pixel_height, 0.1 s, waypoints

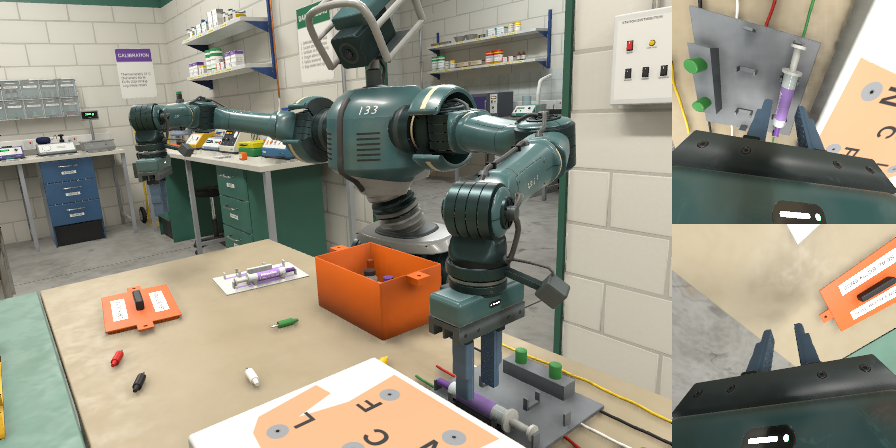R -425 215 1160, 0 100 1, 5 1 -100, 30. L 145 334 539, 0 100 0, -83 0 -56, 33. Base. Camera 383, -2 24 97, 100 7 0

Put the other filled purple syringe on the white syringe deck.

R160208167500500500500 L475393030500500500500 B500499500
